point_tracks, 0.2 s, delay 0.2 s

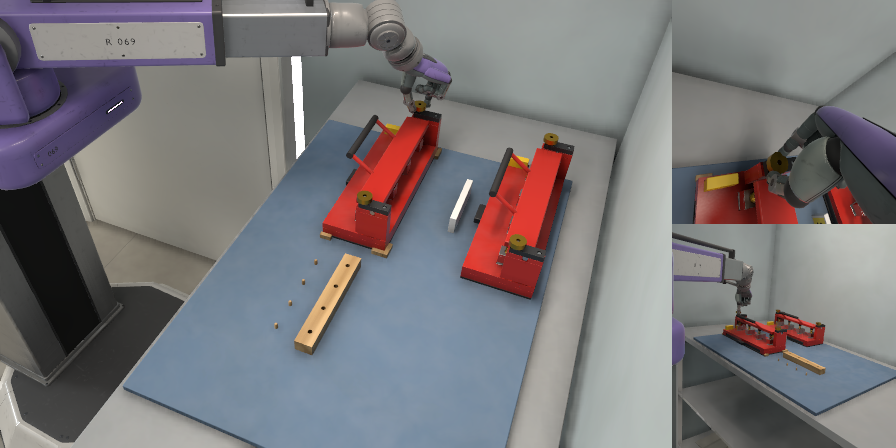R 170 -240 1244, -2 71 70, 88 -32 34, 4, tips 15 29 122, 16 64 122, 7 32 70, -8 28 64, -17 31 56. Base. Camera 820, 0 -72 -69
0: (427.4, 48.7, 1.159)
1: (415.0, 104.7, 1.240)
2: (425.1, 101.6, 1.248)
3: (0.015, 0.029, 0.122)
4: (0.016, 0.064, 0.122)
5: (0.007, 0.032, 0.070)
6: (-0.008, 0.028, 0.064)
7: (-0.017, 0.031, 0.056)
base: (0.000, 0.000, 0.000)

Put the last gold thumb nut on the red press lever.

0: (425.7, 49.2, 1.159)
1: (414.5, 102.4, 1.247)
2: (424.0, 104.9, 1.240)
3: (0.017, 0.041, 0.118)
4: (0.017, 0.051, 0.119)
6: (-0.008, 0.028, 0.063)
7: (-0.017, 0.031, 0.057)
